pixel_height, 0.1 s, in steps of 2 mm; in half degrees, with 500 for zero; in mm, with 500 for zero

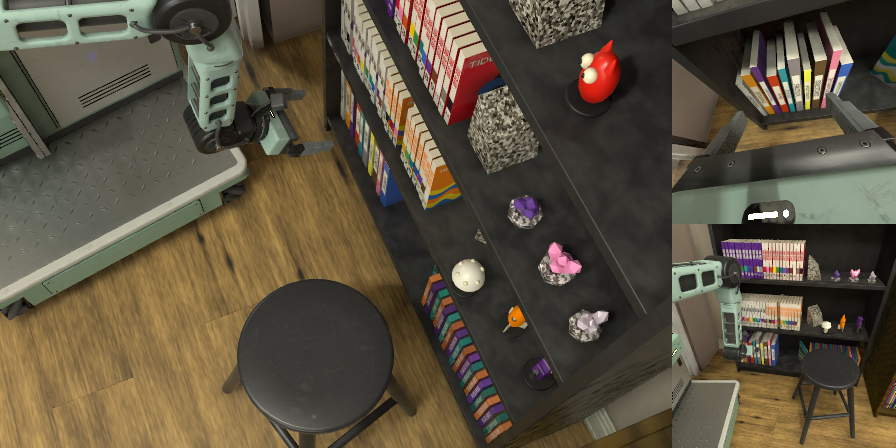R -39 1324 775, 75 54 37, 44 0 -90, 110. Camera 1610, 0 92 39, 100 0 0

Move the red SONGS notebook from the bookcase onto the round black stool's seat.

R311119143500500500500
